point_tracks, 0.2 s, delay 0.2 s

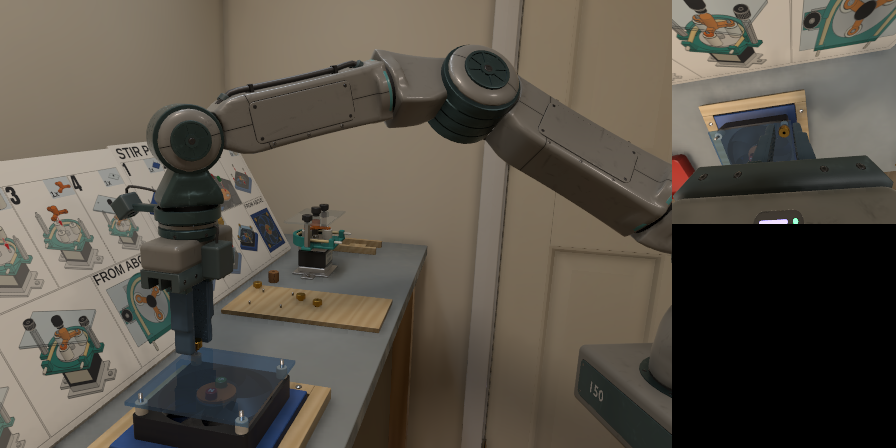R -161 128 619, -1 98 22, 32 -21 92, 25. Base. Camera 341, 2 -98 -22
0: (188.2, 233.2, 0.592)
1: (181.7, 343.8, 0.598)
2: (203.8, 328.2, 0.640)
base: (0.000, 0.000, 0.000)

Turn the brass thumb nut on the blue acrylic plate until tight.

0: (190.0, 233.3, 0.593)
1: (189.9, 339.4, 0.610)
2: (199.8, 332.4, 0.628)
